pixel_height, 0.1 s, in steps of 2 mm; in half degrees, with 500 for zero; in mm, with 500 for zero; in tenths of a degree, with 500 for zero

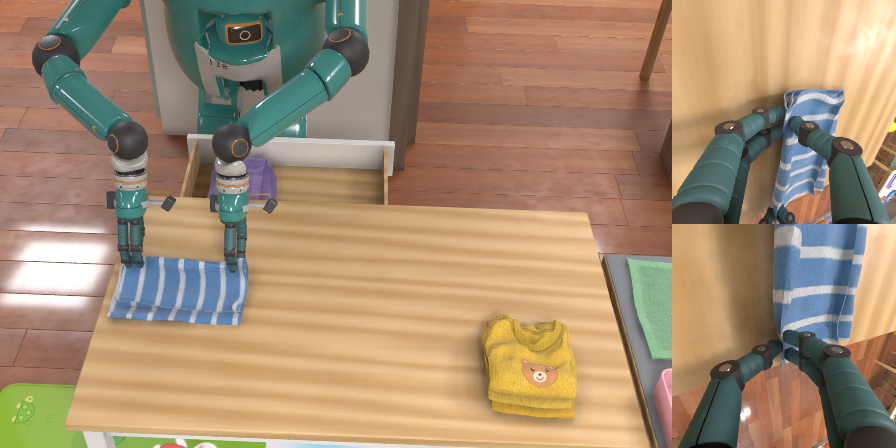R -365 1176 1160, -1 93 -38, -3 -38 -93, 0, tips 0 -11 146, 12 6 147, -12 7 148. L -174 1172 1150, -1 92 -38, -4 -38 -92, 1, tips 0 13 145, 12 -6 145, -12 -4 146. Base. Camera 1993, 1 68 73, 100 -2 0

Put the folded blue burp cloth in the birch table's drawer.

R143250413500500500500t500515493i500488494m500487494 L242253415499500500499t500489494i500507497m500510495 B500500500
